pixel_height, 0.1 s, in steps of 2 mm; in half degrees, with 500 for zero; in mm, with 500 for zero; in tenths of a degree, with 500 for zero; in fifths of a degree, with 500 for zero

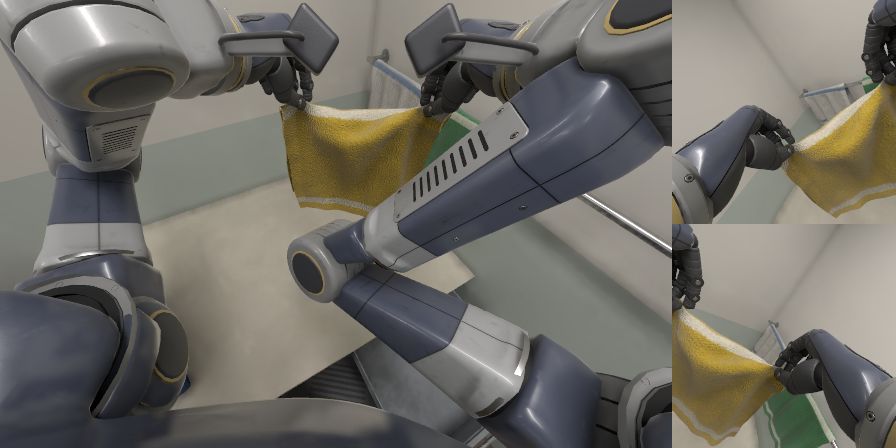R 133 157 311, -5 88 47, 2 -47 88, 0, tips 19 44 122, 23 59 126, 4 56 124, -12 53 122, -27 55 109. L -54 157 333, 16 88 45, -19 47 -86, 0, tips 19 -43 123, 25 -56 126, 4 -52 124, -13 -49 122, -28 -50 109. Base. Head 9 54. Camera 1526, 0 81 58, 100 0 0

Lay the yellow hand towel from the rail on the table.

R430105683t500522489i498483493m500495497r500500500l500500500 L297098683t500475488i495517493m501505497r500500500l500500500
